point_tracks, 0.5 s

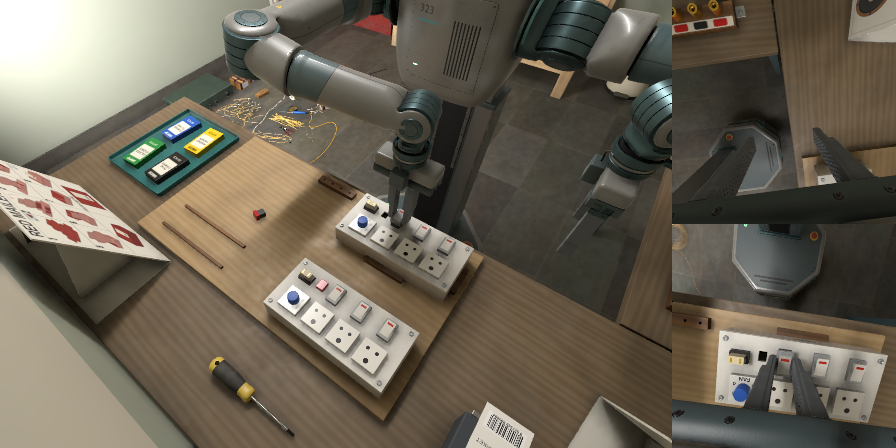R 143 -21 821, 2 62 79, 80 46 -39, 24. L 446 14 684, 3 61 79, -60 64 -48, 90. Base. Camera 727, -3 -61 -79
0: (405.6, 174.9, 0.726)
1: (390.3, 209.0, 0.829)
2: (407.5, 218.0, 0.812)
10: (609.9, 186.0, 0.590)
11: (564.9, 250.4, 0.658)
12: (581.9, 212.2, 0.710)
base: (0.000, 0.000, 0.000)

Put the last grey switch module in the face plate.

0: (404.0, 184.3, 0.748)
1: (393.7, 218.8, 0.846)
2: (401.4, 222.8, 0.838)
10: (610.0, 186.0, 0.590)
11: (564.9, 250.4, 0.658)
12: (582.0, 212.2, 0.710)
